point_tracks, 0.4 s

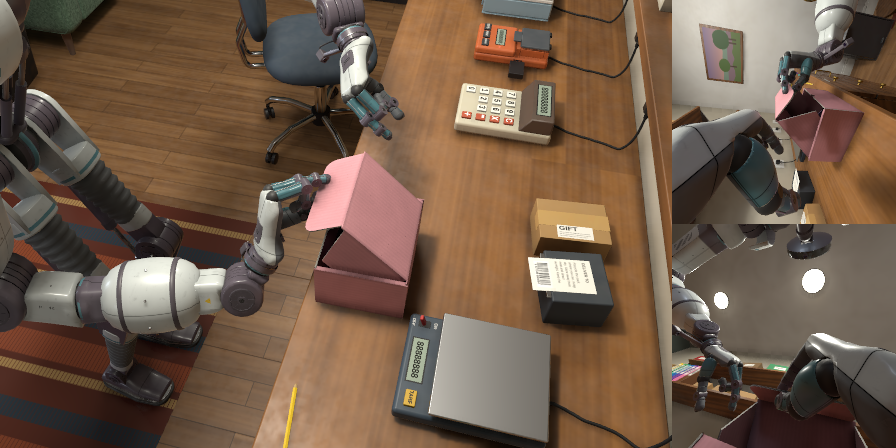R -23 -71 1137, 88 -46 11, -28 -69 -66, 0, tips 22 46 153, 25 66 154, 9 55 79. L 109 -205 1234, 68 70 21, 33 -55 77, 45, tips 21 -13 153, 21 -103 155, 9 -55 93. Base. Camera 1743, 0 -66 -75
0: (264.5, 214.7, 1.124)
1: (323.9, 188.7, 1.144)
2: (320.7, 180.7, 1.130)
3: (0.022, 0.046, 0.153)
4: (0.025, 0.066, 0.154)
5: (0.009, 0.055, 0.079)
10: (348.6, 75.8, 1.208)
11: (393.2, 113.9, 1.259)
12: (384.8, 127.7, 1.209)
13: (0.021, -0.013, 0.153)
14: (0.021, -0.103, 0.155)
15: (0.009, -0.055, 0.093)
base: (0.000, 0.000, 0.000)

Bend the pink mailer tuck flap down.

0: (264.7, 215.0, 1.124)
1: (324.2, 189.0, 1.144)
2: (321.0, 181.0, 1.131)
3: (0.022, 0.048, 0.153)
4: (0.026, 0.061, 0.153)
5: (0.009, 0.055, 0.081)
10: (376.0, 75.2, 1.177)
11: (411.1, 117.0, 1.254)
12: (403.0, 136.2, 1.189)
13: (0.021, 0.000, 0.154)
14: (0.021, -0.115, 0.155)
15: (0.009, -0.055, 0.094)
